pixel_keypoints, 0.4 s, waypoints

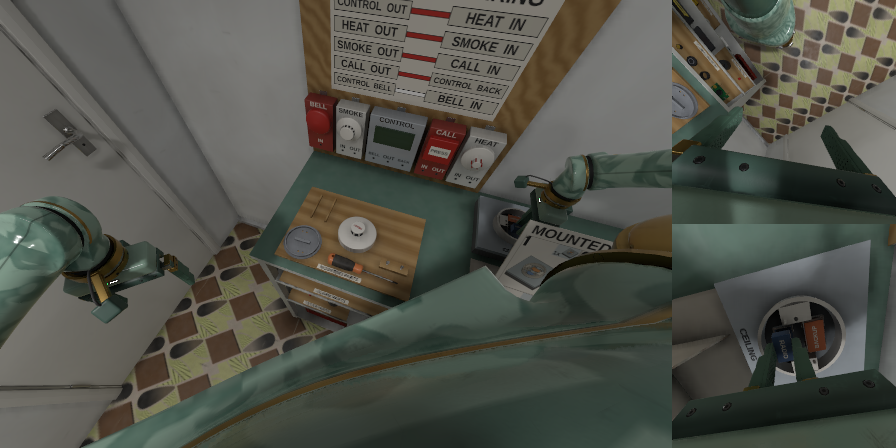R 524 9 697, -3 57 82, 34 -77 54, 23. L -341 125 469, 0 54 84, -92 32 -21, 110. Base. Camera 1512, 0 -54 -84

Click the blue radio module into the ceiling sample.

R713465520681510524680503507 L271559500 B500500500
